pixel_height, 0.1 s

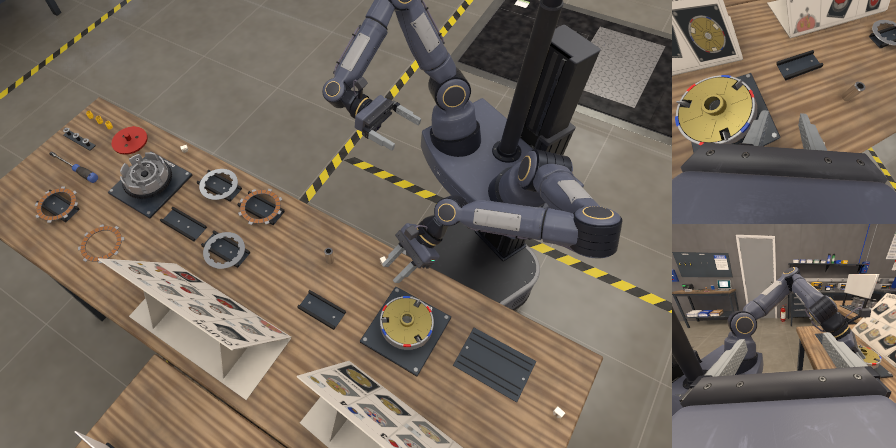R 105 1046 961, 77 7 -63, -63 -9 -77, 110. L 64 1220 646, -62 71 -33, -46 0 89, 43. Base. Camera 1329, -6 84 55, 100 7 0

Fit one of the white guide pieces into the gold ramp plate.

R402131283500500500500 L387258087501504499500
